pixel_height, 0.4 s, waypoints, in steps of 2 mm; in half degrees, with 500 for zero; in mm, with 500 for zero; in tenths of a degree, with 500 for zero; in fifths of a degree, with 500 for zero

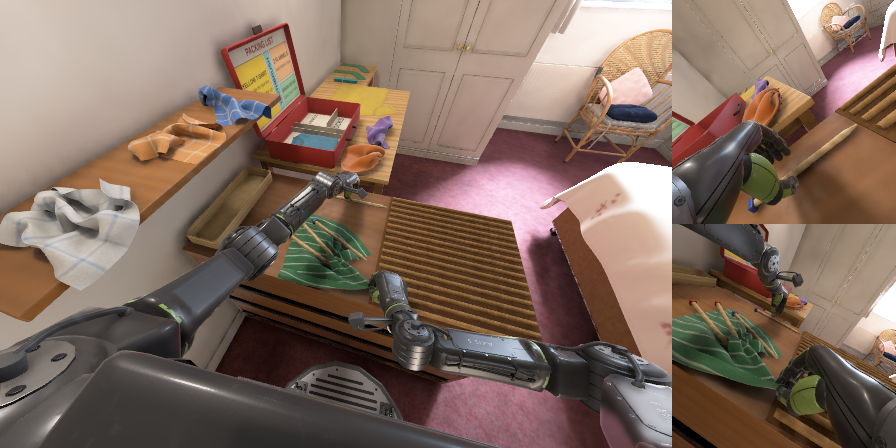R 100 589 260, -21 91 34, 18 -31 93, 0, tips 15 45 122, 21 56 125, 4 56 124, -13 52 122, -28 54 109. L 61 578 628, 18 96 23, -40 28 -87, 31, tips 15 -24 124, 21 -69 125, 4 -70 125, -12 -70 122, -28 -71 110. Base. Head 12 50. Camera 1316, 0 77 64, 100 0 0

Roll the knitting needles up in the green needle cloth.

R371287364500500500500t502510496i500492497m500498499r500500500l500500500 L348200373496508506499t501498499i500502499m500500500r500500500l500500500 B500500500 E499500
